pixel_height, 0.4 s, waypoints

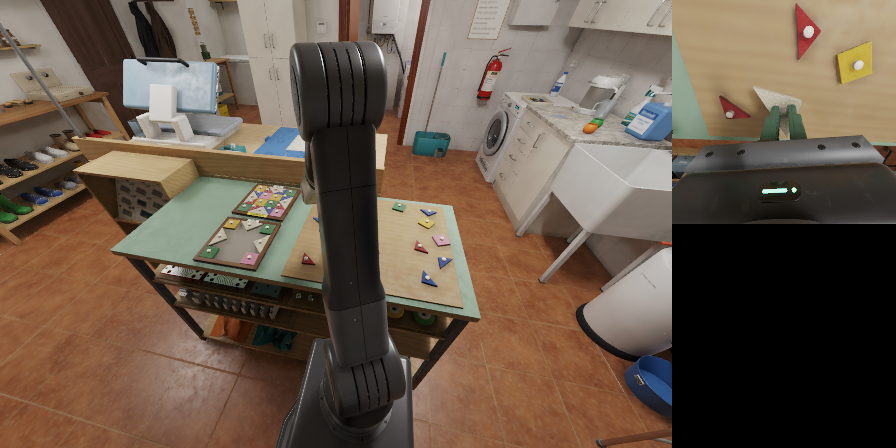R 5 583 547, 0 100 0, 100 0 -7, 12. Base. Head 11 42. Camera 666, 0 67 74, 100 0 0

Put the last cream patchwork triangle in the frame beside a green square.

R291243082500448500488 B500500500
